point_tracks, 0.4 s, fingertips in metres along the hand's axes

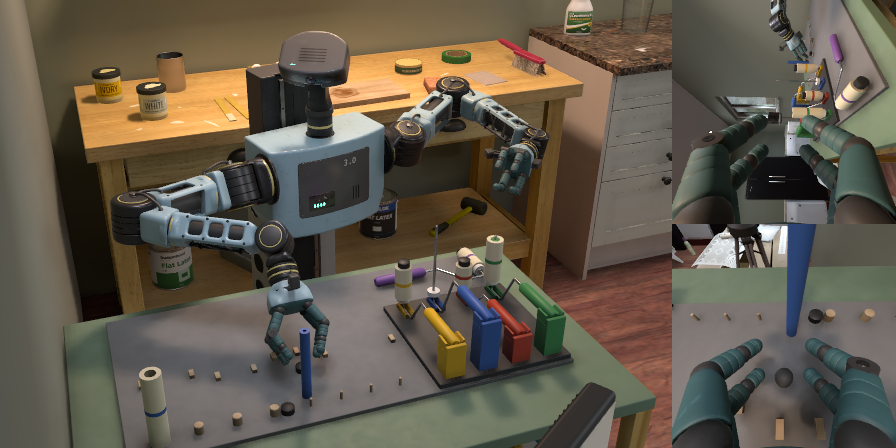R -62 234 1482, 25 91 -32, -95 16 -28, 44, tips 18 -30 131, 19 30 131, -19 30 131, -19 -30 131. L 390 -107 1864, -48 42 -77, 1 88 48, 34, tips 18 26 131, 19 -25 130, -19 -25 131, -19 25 131. Base. Camera 950, -1 -89 -46
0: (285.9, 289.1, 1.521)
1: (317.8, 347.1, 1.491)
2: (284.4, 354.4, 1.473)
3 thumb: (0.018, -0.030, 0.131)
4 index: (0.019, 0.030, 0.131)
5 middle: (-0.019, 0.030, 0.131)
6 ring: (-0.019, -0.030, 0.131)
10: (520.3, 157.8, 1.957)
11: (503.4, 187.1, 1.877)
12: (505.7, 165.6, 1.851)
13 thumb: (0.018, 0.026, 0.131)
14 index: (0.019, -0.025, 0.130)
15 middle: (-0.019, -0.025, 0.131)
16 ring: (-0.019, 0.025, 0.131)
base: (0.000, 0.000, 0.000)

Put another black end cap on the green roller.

0: (286.6, 297.8, 1.529)
1: (316.5, 356.2, 1.500)
2: (286.6, 362.7, 1.484)
3 thumb: (0.018, -0.028, 0.131)
4 index: (0.019, 0.028, 0.131)
5 middle: (-0.019, 0.028, 0.131)
6 ring: (-0.019, -0.027, 0.131)
10: (520.3, 157.8, 1.957)
11: (503.4, 187.2, 1.877)
12: (505.6, 165.5, 1.851)
